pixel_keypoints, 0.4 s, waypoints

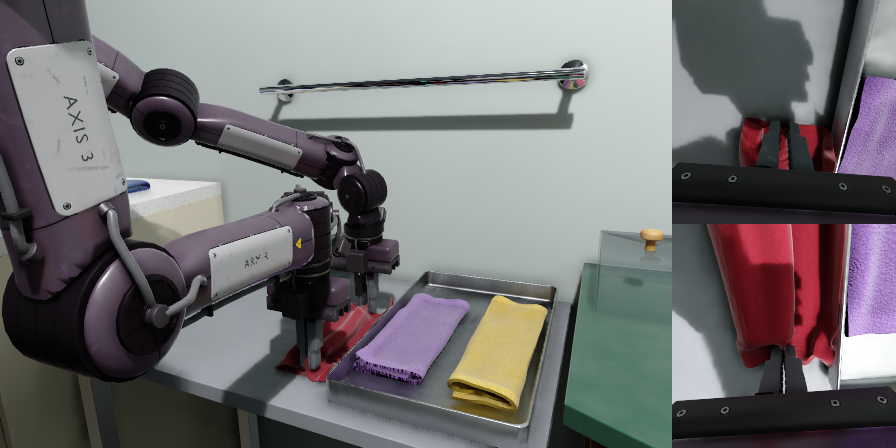R -37 193 718, 2 98 21, 89 8 -46, 3. L 57 144 900, 6 96 29, 89 8 -46, 8. Base. Camera 1104, -4 -97 -25

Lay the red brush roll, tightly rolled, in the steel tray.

R470571497467687496478691499 L526517498536612499524609496 B500500500
